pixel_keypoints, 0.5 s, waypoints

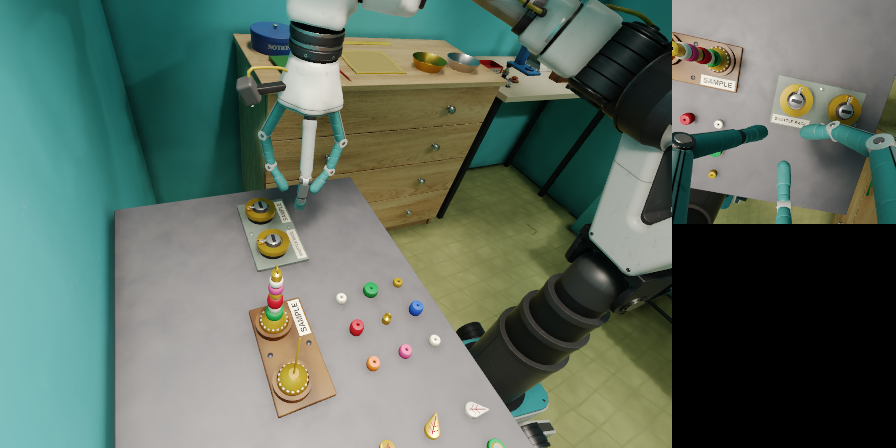R -56 -50 531, -16 70 70, -9 -71 69, 40, tips 0 -27 199, 23 13 199, -23 13 199. Base. Camera 493, 15 -70 -70

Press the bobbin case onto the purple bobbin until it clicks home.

R473341496466468496465430497t500501500i500500500m499501500 B500500500
